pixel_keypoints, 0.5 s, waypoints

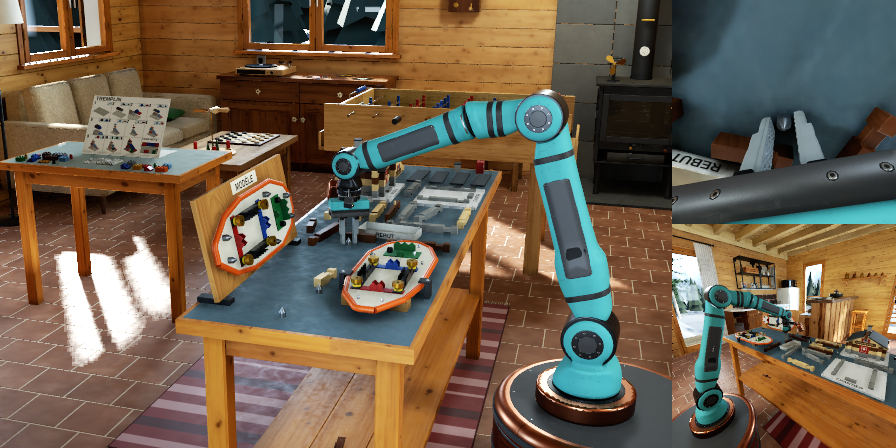R 37 44 2375, 0 96 29, -98 5 -19, 24. Base. Camera 735, 0 -96 -28

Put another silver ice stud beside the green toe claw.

R512462500515521499508523501 B500499500
